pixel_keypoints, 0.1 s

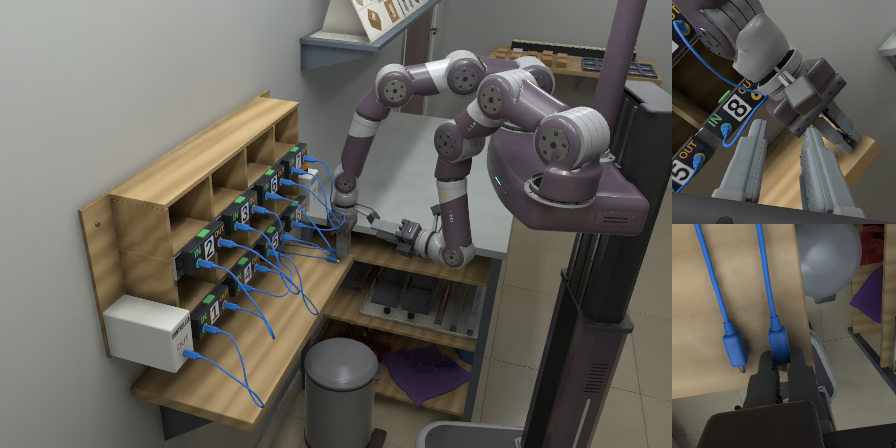R 20 76 1690, -3 88 48, 32 -45 83, 12. L 111 12 1550, -80 -25 55, 37 52 77, 30. Base. Camera 902, 3 -87 -48

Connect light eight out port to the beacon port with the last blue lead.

R509469492506528496507523490 L583524500 B500500500
